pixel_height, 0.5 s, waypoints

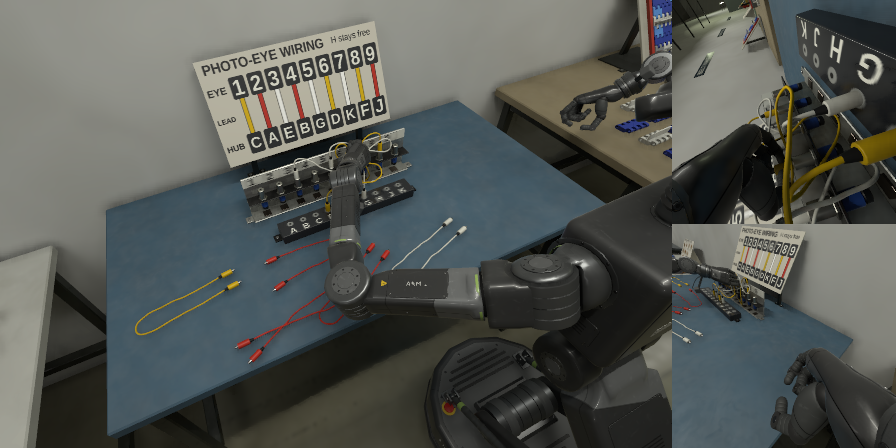R 663 623 901, -29 88 -37, -78 0 62, 9, tips 17 30 107, 18 64 107, 7 44 74, -10 40 66, -21 39 60. L -7 666 886, -47 37 80, -84 9 -53, 1, tips 15 -36 106, 19 -58 109, 7 -45 63, -10 -43 56, -22 -42 51. Base. Camera 785, -4 74 67, 100 6 0

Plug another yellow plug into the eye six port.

R573128162500500500501t500499500i500500500m500500500r500500500l499500500 L346154123495500507511t502508502i499492500m500502510r500503510l501503507 B500500500
